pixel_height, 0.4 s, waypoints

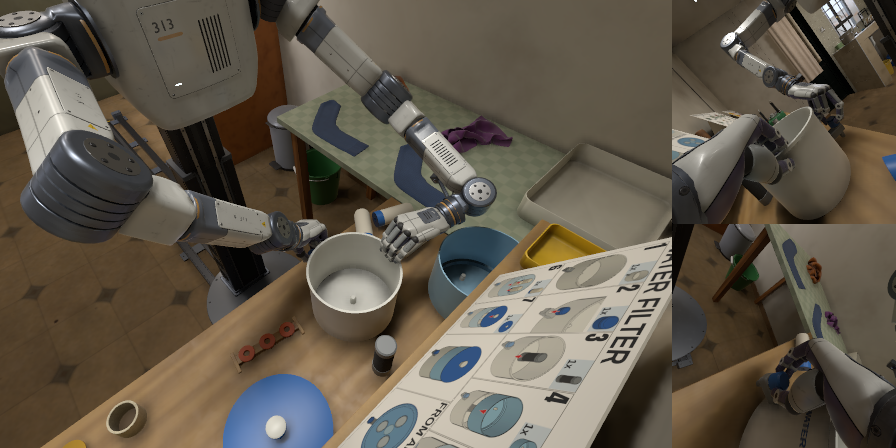R -72 705 516, 27 96 -8, 29 0 96, 21, tips 16 30 124, 24 65 125, 6 65 125, -10 43 57, -21 41 52. L 107 643 481, -52 82 -22, 76 57 31, 1, tips 16 -38 124, 21 -56 125, 4 -52 124, -12 -52 122, -28 -58 110. Base. Camera 781, -2 75 66, 100 2 0

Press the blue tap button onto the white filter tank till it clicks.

R313255067500500500485t505538482i497480492m500482491r500501499l500500499 L388249136500500501499t500477490i499516493m500501499r500503499l500504499
